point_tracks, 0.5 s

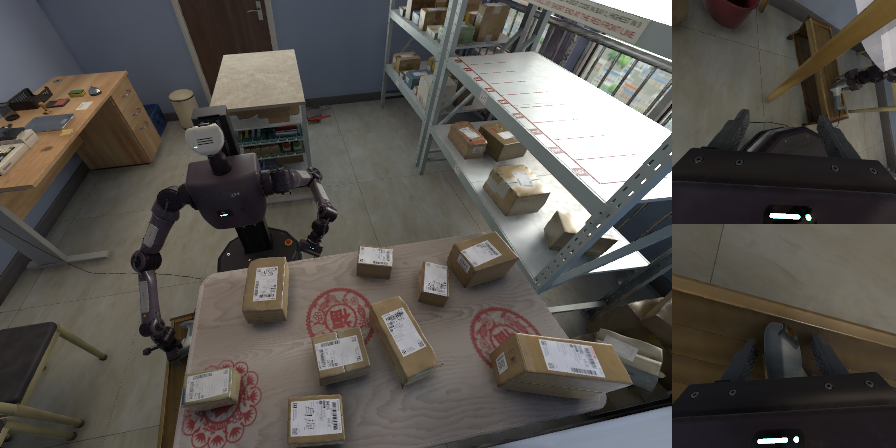R -783 649 1391, -14 74 66, -58 -60 55, 66. L -166 201 1375, -44 89 12, -85 -37 -38, 84. Base. Camera 1681, -2 -66 -75
0: (168.9, 344.5, 1.312)
1: (177.3, 363.5, 1.367)
2: (172.6, 348.4, 1.415)
10: (311.2, 242.6, 1.360)
11: (290.7, 261.1, 1.355)
12: (310.1, 267.8, 1.394)
base: (0.000, 0.000, 0.000)

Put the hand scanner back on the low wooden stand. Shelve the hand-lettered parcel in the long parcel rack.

0: (159.5, 332.2, 1.266)
1: (168.9, 352.0, 1.323)
2: (161.4, 338.2, 1.363)
10: (310.2, 243.0, 1.359)
11: (289.7, 261.4, 1.356)
12: (309.2, 268.3, 1.393)
